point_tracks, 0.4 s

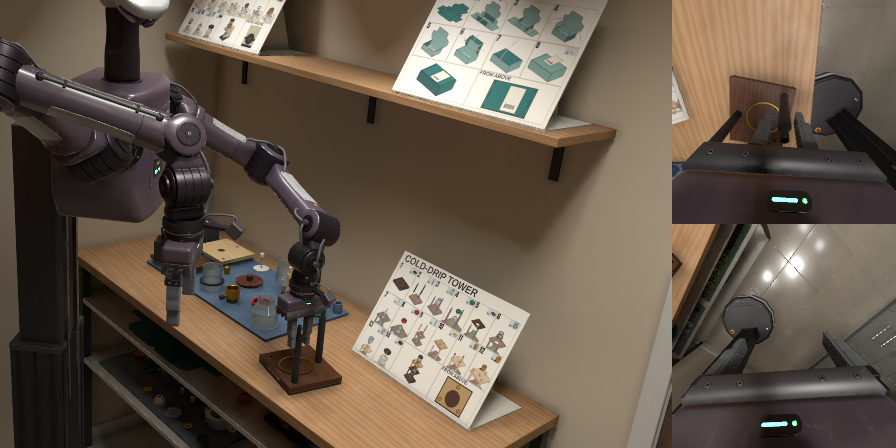R -262 133 1301, -10 94 33, -2 33 -94, 110. L -88 274 1807, -10 94 33, -80 12 -59, 29. Base. Camera 997, 10 -94 -33
0: (182.6, 235.4, 1.261)
1: (188.0, 285.8, 1.362)
2: (171.5, 318.9, 1.240)
10: (302.0, 293.1, 1.767)
11: (288.9, 341.8, 1.792)
12: (306.3, 337.4, 1.821)
base: (0.000, 0.000, 0.000)

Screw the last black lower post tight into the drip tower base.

0: (182.4, 235.2, 1.261)
1: (187.8, 285.7, 1.362)
2: (171.4, 318.8, 1.239)
10: (304.5, 265.8, 1.754)
11: (291.5, 315.5, 1.778)
12: (308.7, 311.2, 1.808)
